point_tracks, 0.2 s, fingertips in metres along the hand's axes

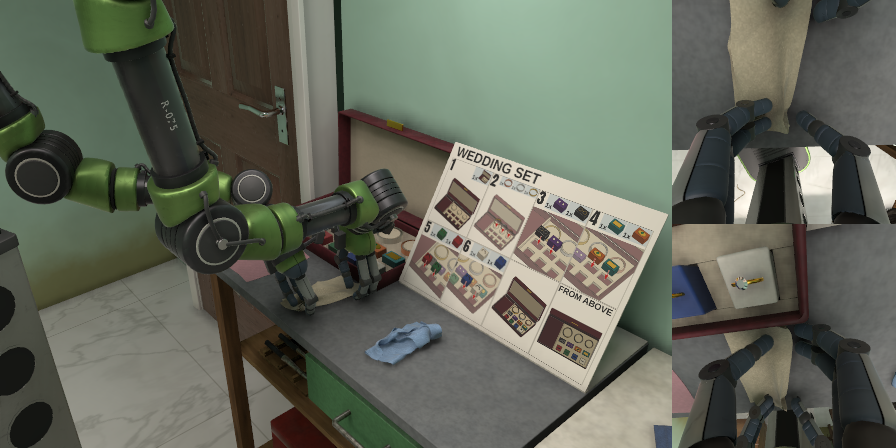R 39 123 1238, 1 88 47, 58 37 -72, 23, tips 0 -20 145, 12 20 147, -12 19 146. L -62 149 1188, 23 79 57, 53 39 -75, 26, tips 0 22 146, 12 -21 147, -12 -21 147. Camera 1514, -4 -88 -47
0: (354.7, 232.1, 1.182)
1: (348.1, 280.5, 1.254)
2: (361.1, 290.1, 1.223)
3 thumb: (0.000, -0.020, 0.145)
4 index: (0.012, 0.020, 0.147)
5 middle: (-0.012, 0.019, 0.146)
10: (285.1, 252.9, 1.120)
11: (308.3, 307.1, 1.171)
12: (296.3, 295.5, 1.206)
13 thumb: (0.000, 0.022, 0.146)
14 index: (0.012, -0.021, 0.147)
15 middle: (-0.012, -0.021, 0.147)

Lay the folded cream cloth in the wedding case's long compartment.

0: (354.8, 232.9, 1.183)
1: (349.6, 282.4, 1.251)
2: (359.8, 289.9, 1.227)
3 thumb: (0.000, -0.015, 0.145)
4 index: (0.012, 0.015, 0.147)
5 middle: (-0.012, 0.014, 0.146)
10: (285.6, 253.0, 1.121)
11: (307.5, 306.0, 1.175)
12: (297.9, 296.7, 1.203)
13 thumb: (0.000, 0.017, 0.146)
14 index: (0.012, -0.016, 0.147)
15 middle: (-0.012, -0.016, 0.147)
